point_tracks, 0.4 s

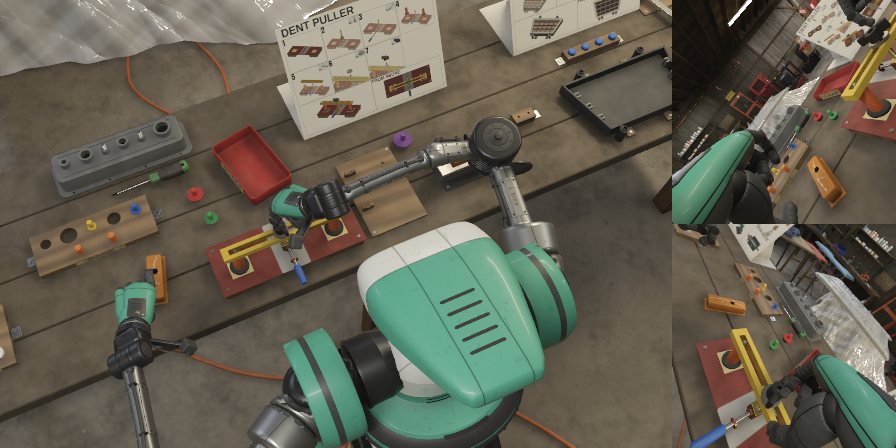R -100 7 1511, 2 46 89, -85 -46 26, 18, tips 15 23 124, 15 69 125, 7 43 74, -9 40 66, -21 39 59. L -392 159 1446, -21 11 97, -1 99 -11, 30, tips 16 -16 107, 16 -78 108, 6 -44 74, -10 -41 66, -21 -39 60. Base. Camera 1519, 0 -45 -89
0: (284.3, 199.0, 1.405)
1: (296.4, 230.2, 1.507)
2: (282.0, 222.2, 1.516)
3: (0.015, 0.023, 0.124)
4: (0.015, 0.069, 0.125)
5: (0.007, 0.043, 0.074)
6: (-0.009, 0.040, 0.066)
7: (-0.021, 0.039, 0.059)
10: (143.0, 299.4, 1.329)
11: (146.0, 311.9, 1.443)
12: (146.8, 287.5, 1.448)
13: (0.016, -0.016, 0.107)
14: (0.016, -0.078, 0.108)
15: (0.006, -0.044, 0.074)
16: (-0.010, -0.041, 0.066)
17: (-0.021, -0.039, 0.060)
base: (0.000, 0.000, 0.000)

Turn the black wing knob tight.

0: (277.9, 194.2, 1.427)
1: (290.8, 222.0, 1.533)
2: (273.9, 220.8, 1.535)
4: (0.015, 0.070, 0.125)
5: (0.006, 0.043, 0.075)
6: (-0.010, 0.040, 0.067)
7: (-0.021, 0.039, 0.060)
10: (142.4, 299.8, 1.330)
11: (145.5, 312.4, 1.444)
12: (146.3, 287.8, 1.450)
13: (0.015, -0.015, 0.107)
